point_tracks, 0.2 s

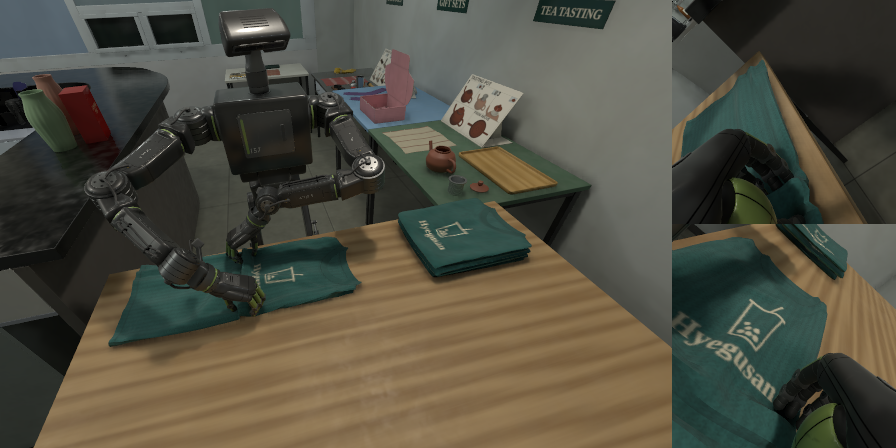R -239 217 811, 3 78 62, 97 -18 17, 40, tips 15 11 124, 21 66 126, 4 65 125, -12 58 122, -28 63 109. L -290 97 962, 3 79 62, 97 -18 18, 30, tips 15 -22 125, 21 -68 126, 4 -66 126, -13 -60 122, -28 -60 109. Base. Camera 1488, -3 -78 -63
0: (236.0, 273.4, 0.736)
1: (235.2, 305.9, 0.806)
2: (257.8, 301.0, 0.816)
3: (0.015, 0.011, 0.124)
4: (0.021, 0.066, 0.126)
5: (0.004, 0.065, 0.125)
6: (-0.012, 0.058, 0.122)
7: (-0.028, 0.063, 0.109)
10: (235.9, 223.8, 0.888)
11: (252.5, 251.7, 0.967)
12: (236.6, 254.7, 0.958)
13: (0.015, -0.022, 0.125)
14: (0.021, -0.068, 0.126)
15: (0.004, -0.066, 0.126)
16: (-0.013, -0.060, 0.122)
17: (-0.028, -0.060, 0.109)
base: (0.000, 0.000, 0.000)

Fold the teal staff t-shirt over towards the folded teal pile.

0: (236.0, 274.9, 0.740)
1: (235.9, 306.9, 0.810)
2: (256.5, 302.4, 0.820)
3: (0.015, 0.012, 0.124)
4: (0.021, 0.059, 0.126)
5: (0.004, 0.060, 0.125)
6: (-0.012, 0.052, 0.122)
7: (-0.027, 0.057, 0.109)
10: (236.4, 225.0, 0.890)
11: (251.2, 252.9, 0.968)
12: (239.4, 255.2, 0.961)
13: (0.015, -0.030, 0.125)
14: (0.021, -0.062, 0.126)
15: (0.004, -0.061, 0.126)
16: (-0.013, -0.055, 0.122)
17: (-0.028, -0.055, 0.109)
